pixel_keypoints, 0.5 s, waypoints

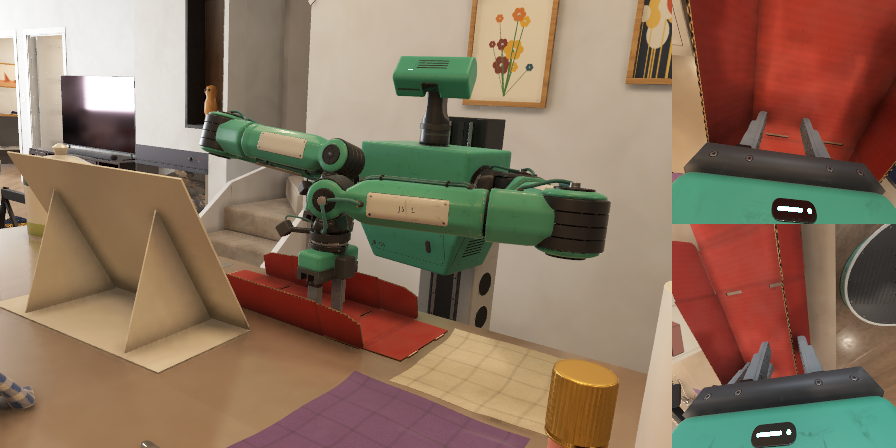R -32 76 1093, -21 98 -3, 56 14 82, 41. L -18 159 971, -6 98 20, 61 -12 79, 50. Base. Camera 1286, 6 -98 -20

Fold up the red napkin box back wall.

R495478502470561493485569488 L492548503501639505474657501 B500500500
